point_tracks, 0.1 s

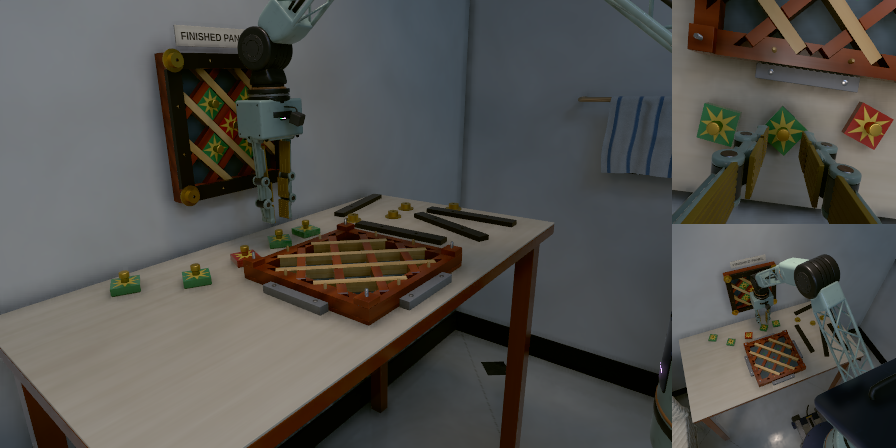R -133 -33 1062, 3 96 29, -66 24 -72, 38. Base. Camera 359, -3 -96 -29
0: (272.0, 155.2, 1.028)
1: (285.2, 205.7, 1.083)
2: (265.9, 211.3, 1.042)
base: (0.000, 0.000, 0.000)

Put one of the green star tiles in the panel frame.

0: (272.5, 158.2, 1.029)
1: (285.4, 208.5, 1.085)
2: (266.2, 214.1, 1.043)
